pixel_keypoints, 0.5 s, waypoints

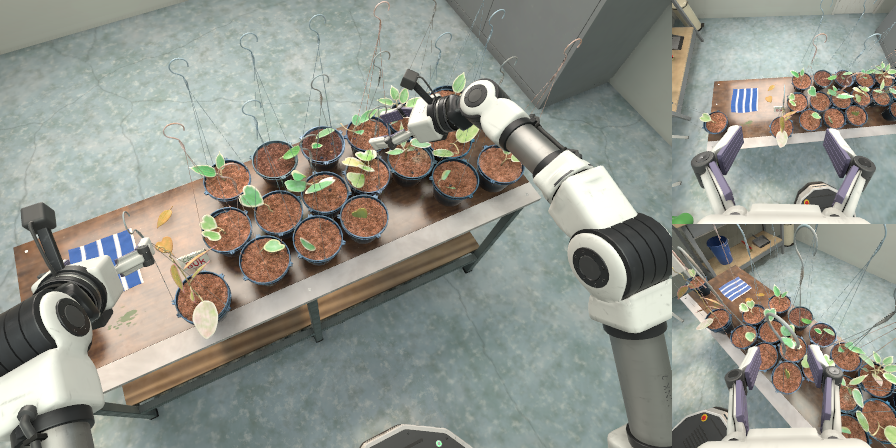R 94 -191 874, -72 4 70, 35 -84 41, 59. L -315 45 597, -20 -27 94, 95 -27 13, 96. Camera 1891, 0 -44 -90

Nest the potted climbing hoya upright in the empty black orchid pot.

R644330428576387424592318445 L242602497315531497230566497
